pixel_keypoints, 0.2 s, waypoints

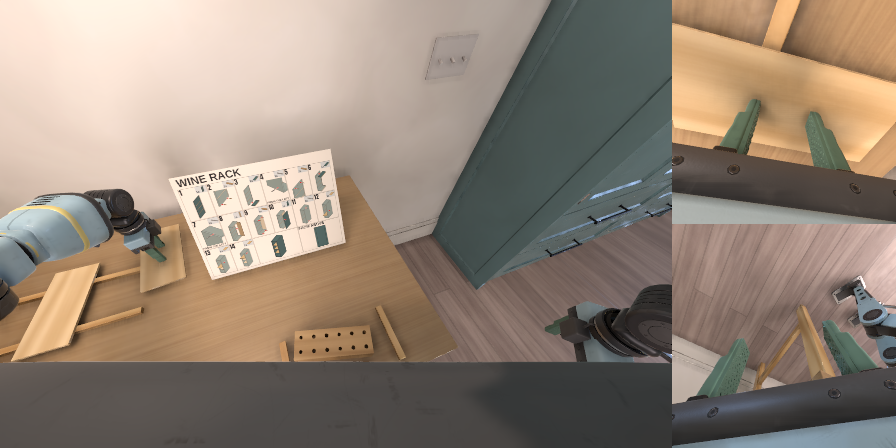R 456 262 463, 0 64 77, -43 69 -58, 80. L -550 85 700, 0 64 77, -50 -66 55, 50. Base. Head 0 50. Camera 616, 0 -64 -77

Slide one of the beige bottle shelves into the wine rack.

R771664502714652501720725501 L301508506326533501327554509 B500500500
